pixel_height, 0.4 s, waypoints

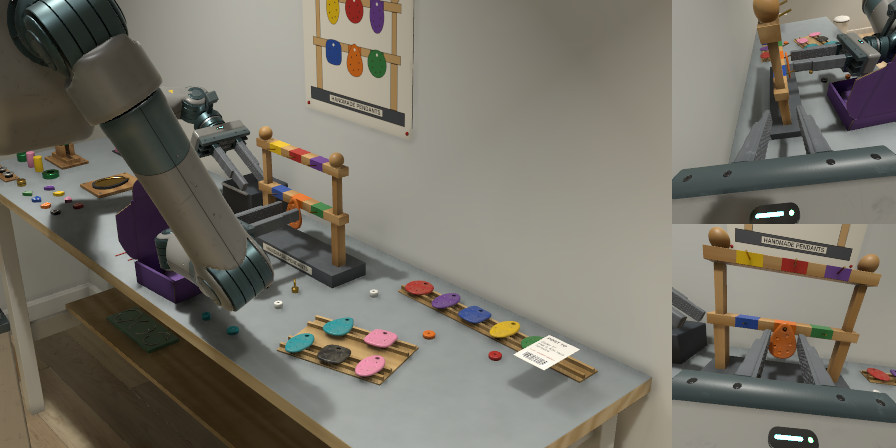R -119 706 1699, 77 -2 64, 64 0 -77, 44. L -200 699 1864, 56 50 -66, -76 0 -64, 42. Base. Camera 826, -1 40 92, 100 2 0

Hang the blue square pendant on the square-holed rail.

R285201142501500500470 L251180127 B500500500
